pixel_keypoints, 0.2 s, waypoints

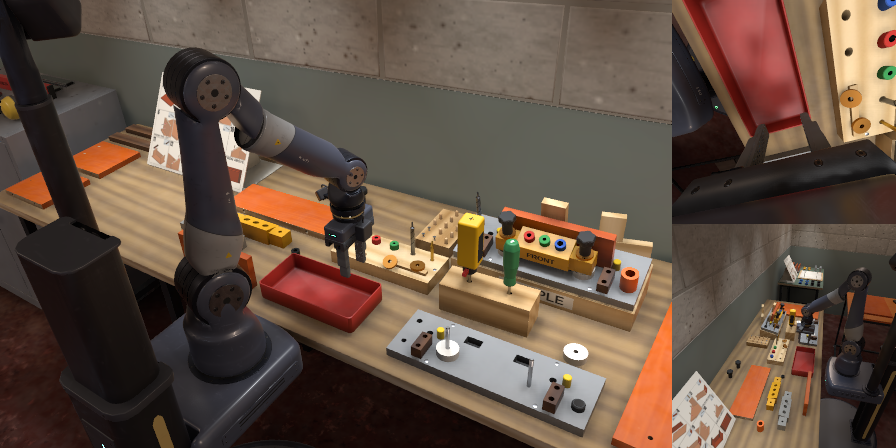R 36 83 1300, 9 83 55, 57 -49 66, 48. Base. Camera 899, -9 -83 -55

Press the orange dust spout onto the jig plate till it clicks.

R490471532486553532504529530 B500500500
